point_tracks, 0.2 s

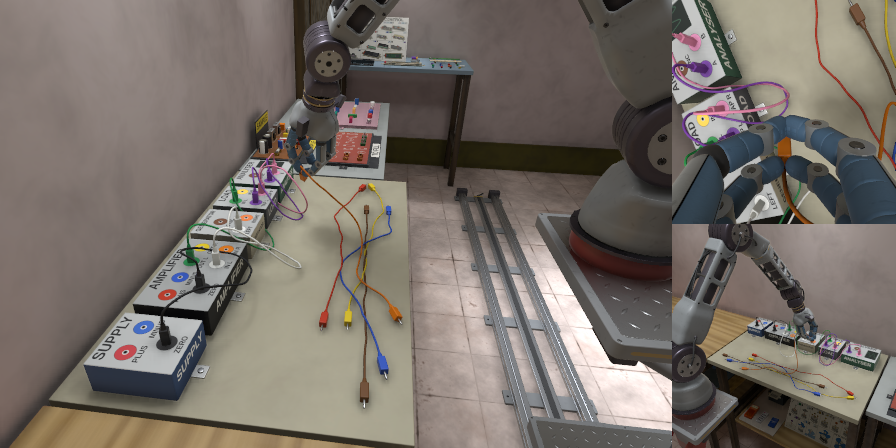R -59 -126 922, -17 65 74, 82 51 -26, 0, tips 18 -3 146, 18 6 147, -18 8 147, -18 -8 146. Base. Camera 514, 2 -87 -49
0: (314.9, 115.6, 0.833)
1: (303.2, 160.7, 0.925)
2: (310.9, 165.2, 0.920)
3: (0.018, -0.003, 0.146)
4: (0.018, 0.006, 0.147)
5: (-0.018, 0.008, 0.147)
6: (-0.018, -0.008, 0.146)
base: (0.000, 0.000, 0.000)

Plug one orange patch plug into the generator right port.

0: (300.8, 113.6, 0.832)
1: (289.3, 162.8, 0.915)
2: (296.1, 167.6, 0.907)
3: (0.018, 0.031, 0.121)
4: (0.018, -0.041, 0.106)
5: (-0.018, -0.038, 0.108)
6: (-0.018, 0.038, 0.108)
